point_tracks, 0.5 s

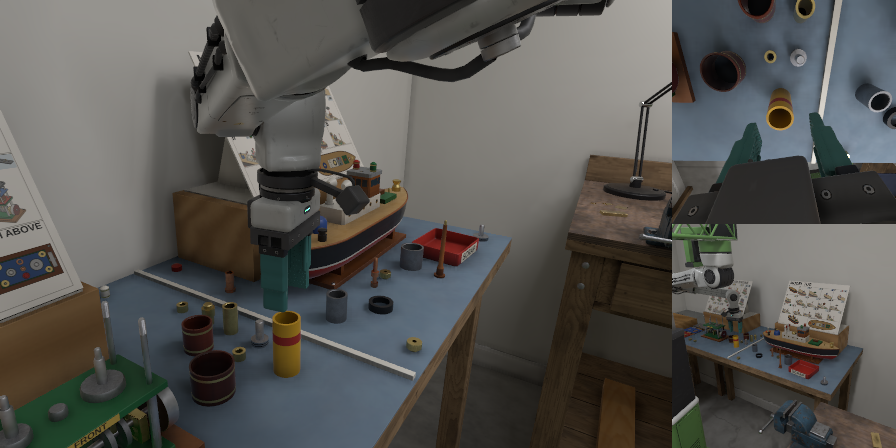R -62 81 561, -4 95 32, 33 -29 90, 56. Base. Camera 376, 3 -95 -32
0: (286.6, 195.7, 0.522)
1: (272.7, 301.1, 0.526)
2: (298.3, 275.4, 0.595)
base: (0.000, 0.000, 0.000)

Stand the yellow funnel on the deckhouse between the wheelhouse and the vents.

0: (284.1, 205.2, 0.519)
1: (270.6, 311.2, 0.523)
2: (296.7, 284.4, 0.592)
